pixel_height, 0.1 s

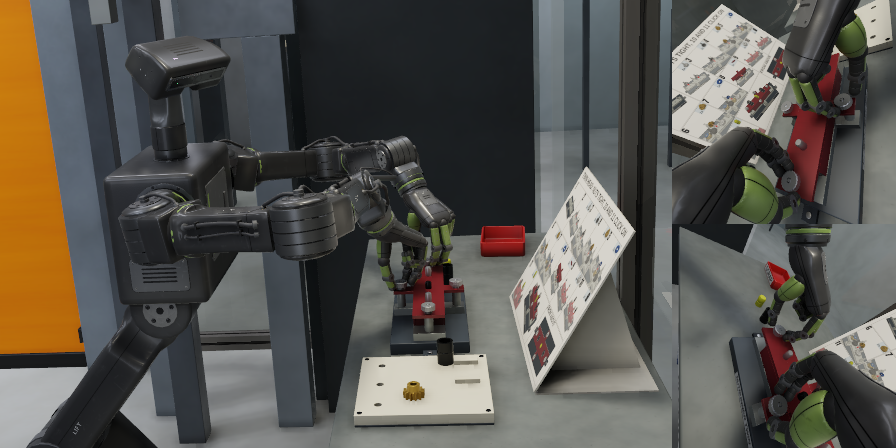R 78 614 1692, 0 100 1, 76 0 65, 26, tips 16 26 124, 24 67 126, 6 67 125, -10 41 60, -21 39 56. L 143 614 1813, -1 100 1, -61 -1 80, 24, tips 15 -27 124, 24 -66 125, 7 -67 125, -10 -41 58, -22 -41 53. Base. Camera 703, -2 28 96, 100 7 0

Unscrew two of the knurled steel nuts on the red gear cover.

R399279089500545500501t500500500i500500500m500500500r500500504l500500502 L428257089500545500501t500501500i500499501m500499500r500500502l500500501 B500500500
